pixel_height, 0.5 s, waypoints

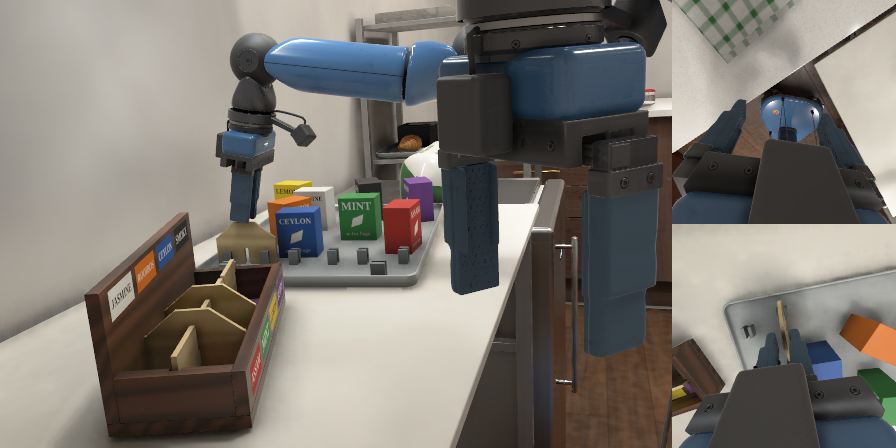R -156 200 989, -20 98 5, 24 0 97, 17. L 94 122 332, 0 100 0, -42 0 91, 94. Base. Camera 287, -2 23 97, 100 8 0

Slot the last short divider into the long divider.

R244221070500500500483 L535292165 B500500500
